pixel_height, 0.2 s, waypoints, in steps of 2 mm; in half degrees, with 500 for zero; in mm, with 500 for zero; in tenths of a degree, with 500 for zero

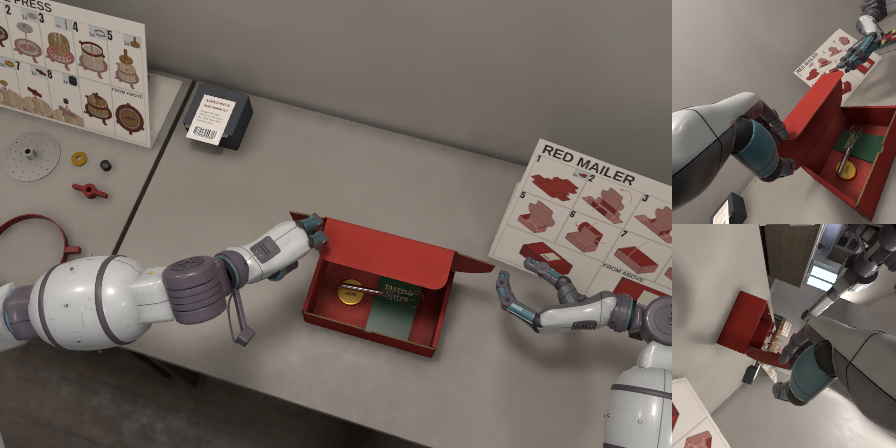R 294 1199 389, -53 26 81, -84 -1 -55, 37, tips 21 30 153, 30 87 155, 6 87 154. L -96 1147 418, 22 93 29, -73 36 -59, 37, tips 21 -30 153, 30 -88 155, 5 -87 155. Base. Camera 2194, -3 92 38, 100 3 0

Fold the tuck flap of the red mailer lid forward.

R519274497500501500501t500500500i500501500m500500500 L289247517497523511499t500500500i500502500 B500500500
